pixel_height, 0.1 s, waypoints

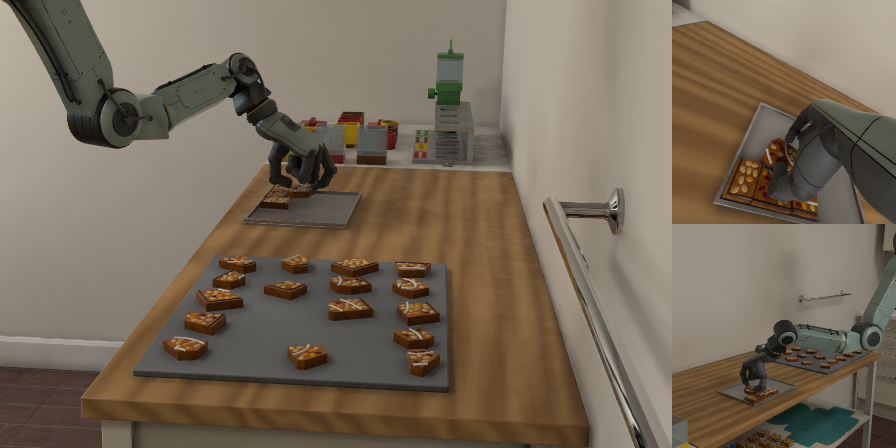R -61 485 2032, 2 99 13, 95 2 -31, 24, tips 22 26 130, 23 84 131, 8 54 76, -13 52 67. Base. Camera 513, 0 26 96, 100 -1 0

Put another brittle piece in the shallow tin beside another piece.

R300194018500500500485t500506498i501494498m500500500r500500500 B500500500
